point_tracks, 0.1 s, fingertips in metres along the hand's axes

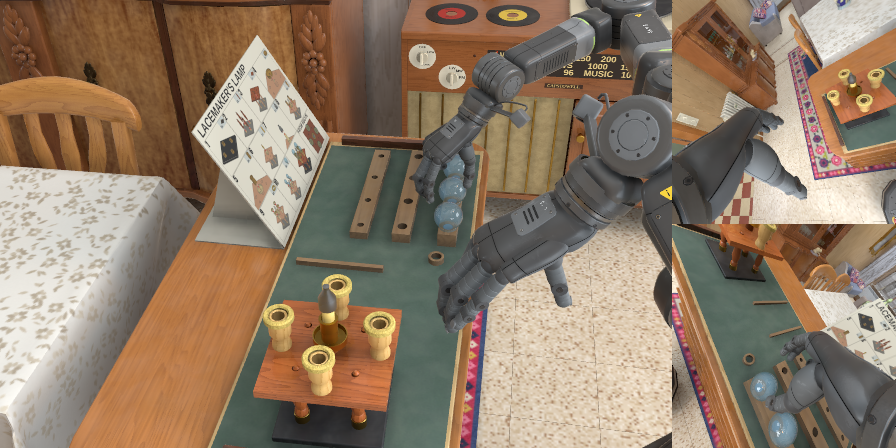R 209 -67 1457, 6 79 61, -91 29 -28, 68, tips 15 5 125, 24 88 126, 6 87 125, -10 40 66, -22 39 59. L 174 79 797, 6 79 61, 100 -7 0, 96, tips 15 12 123, 21 -106 124, 4 -106 125, -13 -107 122, -28 -104 102. Base. Camera 994, -6 -79 -61
0: (448.5, 131.9, 1.384)
1: (466.8, 180.6, 1.470)
2: (425.9, 193.5, 1.445)
3 thumb: (0.015, 0.005, 0.125)
4 index: (0.024, 0.088, 0.126)
5 middle: (0.006, 0.087, 0.125)
6 ring: (-0.010, 0.040, 0.066)
7 little: (-0.022, 0.039, 0.059)
10: (515.1, 206.3, 0.724)
11: (561.6, 296.1, 0.797)
12: (448.6, 304.3, 0.797)
13 thumb: (0.015, 0.012, 0.123)
14 index: (0.021, -0.106, 0.124)
15 middle: (0.004, -0.106, 0.125)
16 ring: (-0.013, -0.107, 0.122)
17 little: (-0.028, -0.104, 0.102)
base: (0.000, 0.000, 0.000)

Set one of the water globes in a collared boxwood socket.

0: (451.3, 137.2, 1.403)
1: (469.2, 184.6, 1.490)
2: (429.6, 198.1, 1.464)
5 middle: (0.006, 0.088, 0.125)
7 little: (-0.021, 0.039, 0.059)
10: (515.1, 206.3, 0.724)
11: (561.8, 296.0, 0.797)
12: (448.8, 304.3, 0.797)
